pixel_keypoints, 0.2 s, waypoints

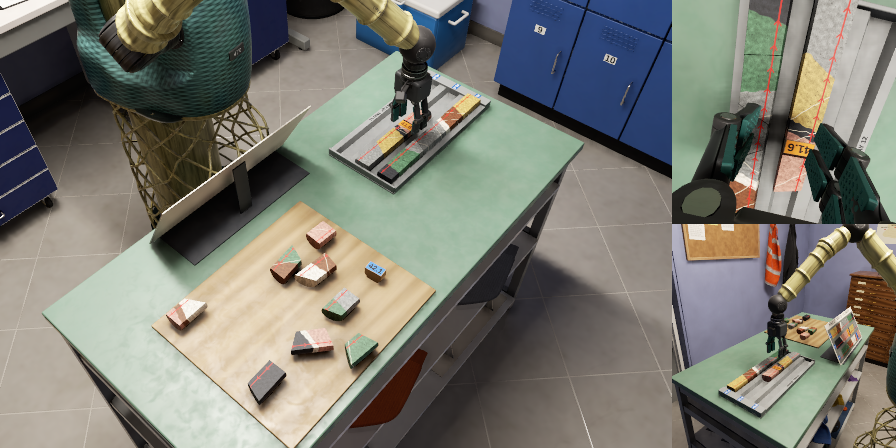R 192 -276 1664, 1 63 78, -69 -56 46, 59. Base. Camera 1210, 0 -64 -77

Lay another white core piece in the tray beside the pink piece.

R567310476575377476553353478 B500500500
